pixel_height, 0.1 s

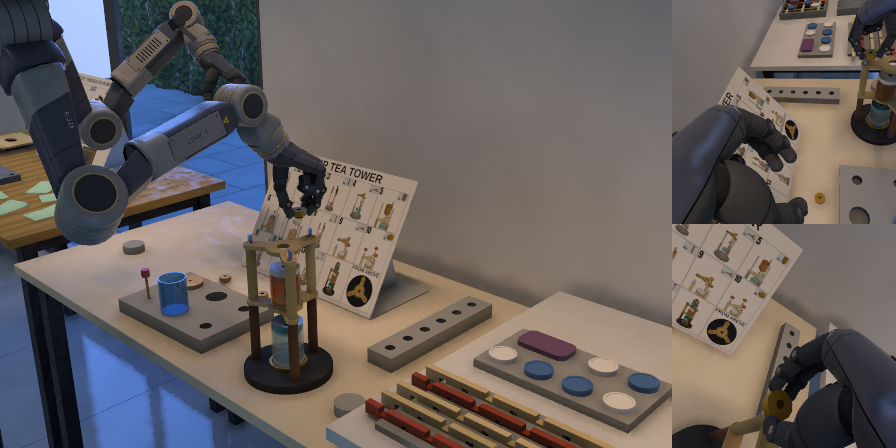R -76 477 1372, 1 100 0, 79 -1 61, 20, tips 15 29 124, 24 64 125, 6 63 125, -10 42 56, -22 42 51. L -247 377 1696, -11 91 -41, -96 0 27, 32, tips 15 -24 124, 24 -70 125, 6 -70 125, -10 -40 66, -21 -39 60. Base. Camera 772, -1 35 94, 100 2 0

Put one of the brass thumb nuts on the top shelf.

R296215301500500501485t502514496i499492498m499494498r500500500l501500500 L221113396500500500501i500499500m500501500r500500499l500500500 B500500500
